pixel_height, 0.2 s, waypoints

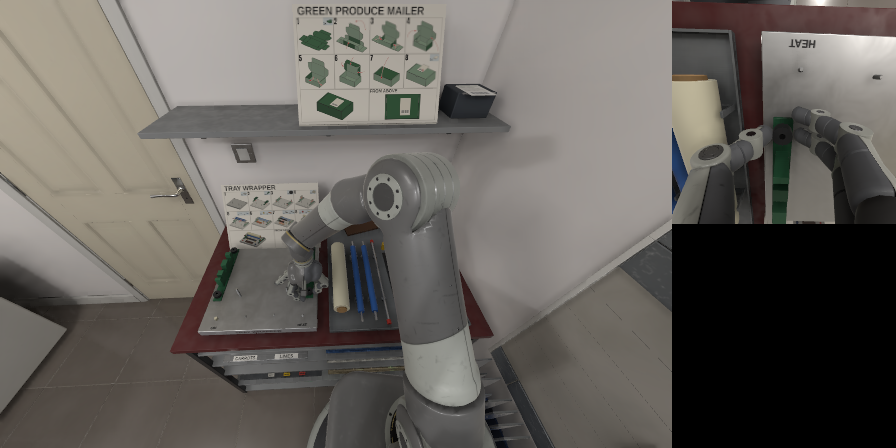R -102 750 429, 0 100 0, -100 0 -2, 28, tips 0 -27 175, 30 18 177, 0 24 177, -30 118 163. Base. Camera 816, 0 69 72, 100 0 0

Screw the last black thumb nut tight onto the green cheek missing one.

R307289066500502500484t500511497i500493498m500492498r500500500 B500500500
